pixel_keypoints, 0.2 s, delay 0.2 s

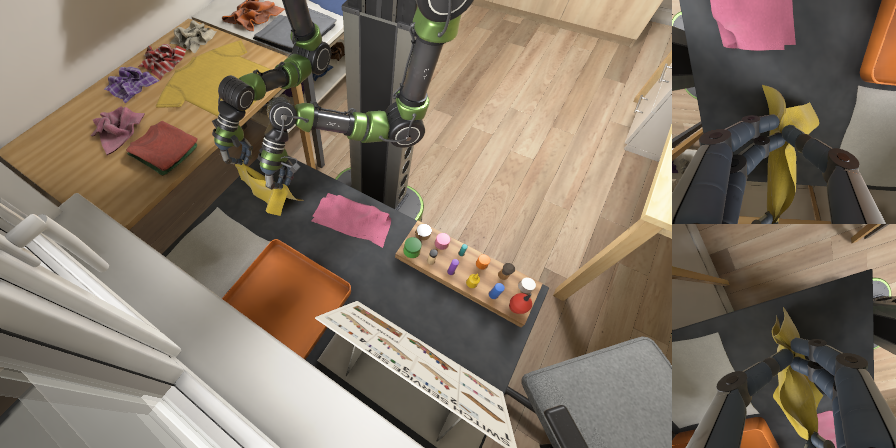R -310 -202 1178, 7 52 85, 71 -62 32, 0, tips 0 1 142, 12 15 146, -12 14 146. L -168 -123 1120, 6 52 85, -56 72 -40, 0, tips 0 6 144, 12 -14 144, -12 -5 147. Base. Camera 1000, -7 -52 -85

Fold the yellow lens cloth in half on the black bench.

R383367473393411476398406476t500505498i500495498m500495498 L429402471436445473440438474t500492496i500501500m500512495 B500500500
